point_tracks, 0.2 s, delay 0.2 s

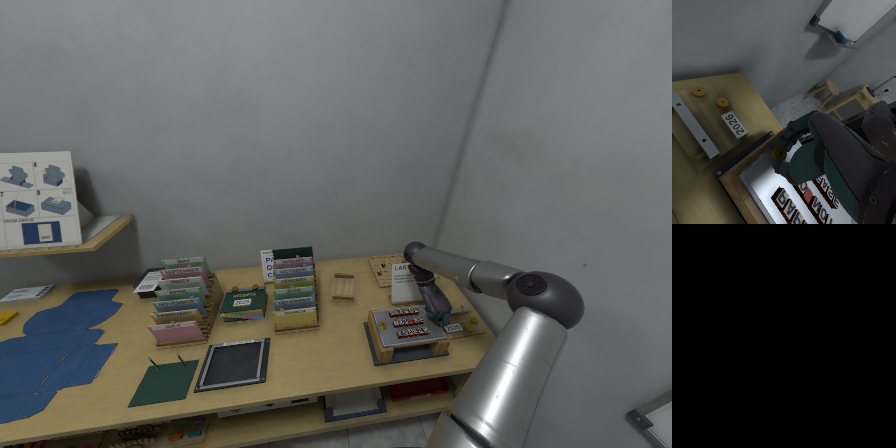R 333 315 763, 0 84 54, 53 46 -71, 17, tips 14 31 124, 24 62 125, 6 63 125, -10 42 56, -22 42 51. Base. Camera 785, 0 -84 -54
0: (441.8, 292.0, 0.697)
1: (428.2, 311.7, 0.776)
2: (437.4, 319.8, 0.750)
3: (0.014, 0.031, 0.124)
4: (0.024, 0.062, 0.125)
5: (0.006, 0.063, 0.125)
6: (-0.010, 0.042, 0.056)
7: (-0.022, 0.042, 0.051)
base: (0.000, 0.000, 0.000)

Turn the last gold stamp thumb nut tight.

0: (442.5, 292.0, 0.698)
1: (433.8, 313.3, 0.771)
2: (432.9, 318.3, 0.755)
3: (0.019, 0.044, 0.120)
4: (0.022, 0.055, 0.123)
5: (0.006, 0.059, 0.123)
6: (-0.010, 0.044, 0.055)
7: (-0.021, 0.041, 0.051)
